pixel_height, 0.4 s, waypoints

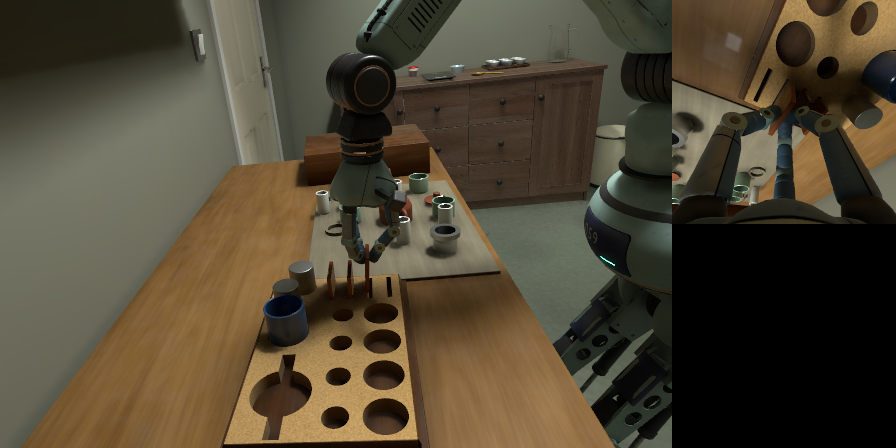R 8 337 623, -6 100 0, -100 -6 6, 2, tips 0 -12 147, 5 5 146, -6 5 146. Base. Camera 437, -4 41 91, 99 11 0

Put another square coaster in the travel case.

R364254097504501491498t500515491i485489489m516489489 B500500500
